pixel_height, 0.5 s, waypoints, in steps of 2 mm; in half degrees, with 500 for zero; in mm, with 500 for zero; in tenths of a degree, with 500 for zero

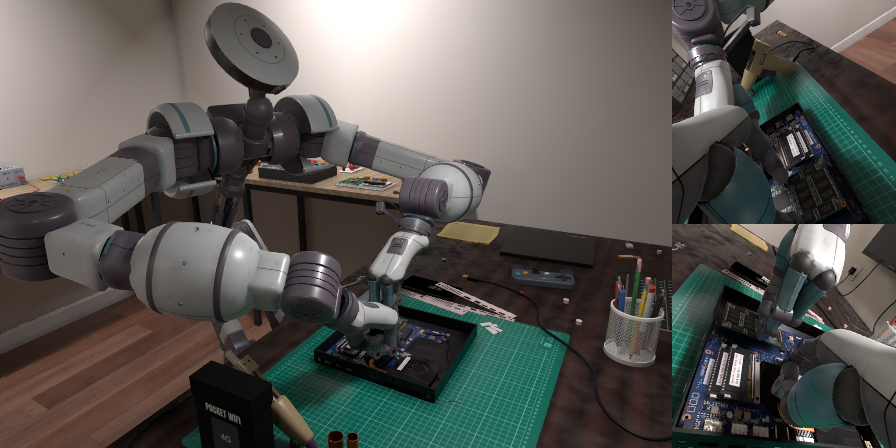R 53 513 735, 9 99 6, 80 -10 59, 0, tips 44 96 117, 40 138 149, 8 50 80. L 88 477 862, -3 100 0, 52 2 86, 22, tips 21 -28 153, 24 -86 155, 9 -56 79. Base. Camera 1273, -1 31 95, 100 3 0

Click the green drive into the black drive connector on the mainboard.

R373374372496501504500t501500500i497489504m500500500 L386319392500499501484t503471492i504528491m500501501 B500500500
